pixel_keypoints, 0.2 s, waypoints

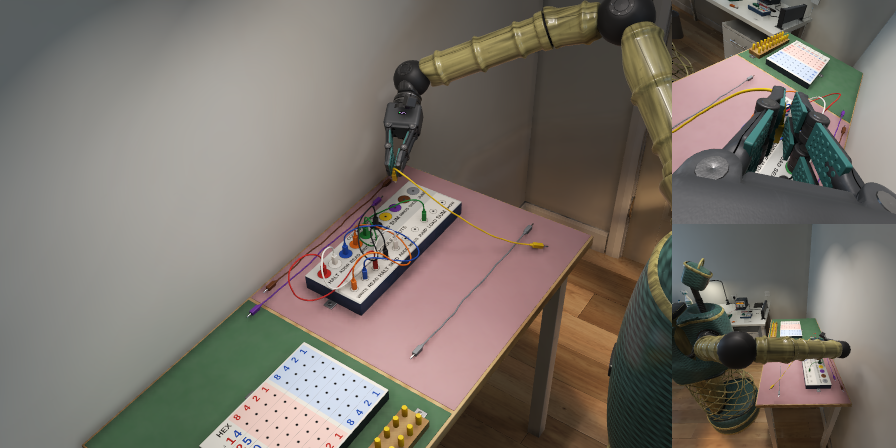R 131 -133 1727, -21 90 -38, -96 -11 25, 10. Base. Camera 1270, -9 -76 -65

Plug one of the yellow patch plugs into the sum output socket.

R575352537560409532552406533 B500500500
